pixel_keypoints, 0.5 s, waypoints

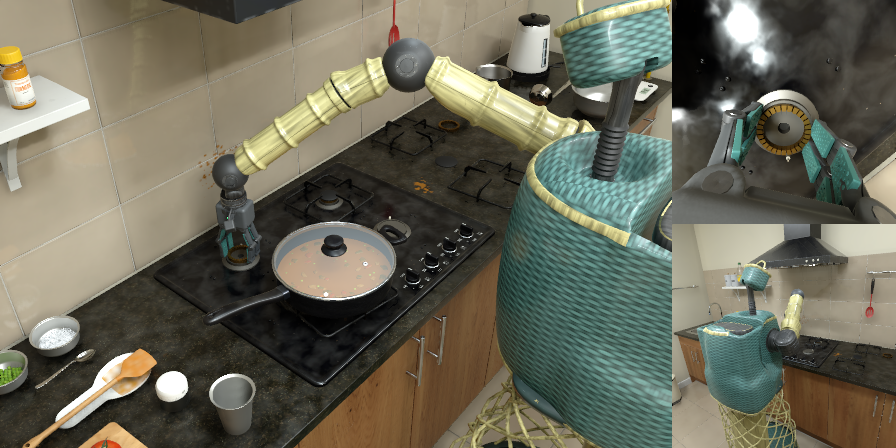R -245 66 1746, 1 81 58, -94 -19 29, 64. Base. Camera 1098, -1 -81 -58

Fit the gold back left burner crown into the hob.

R399480501421544500387532502 B500500500
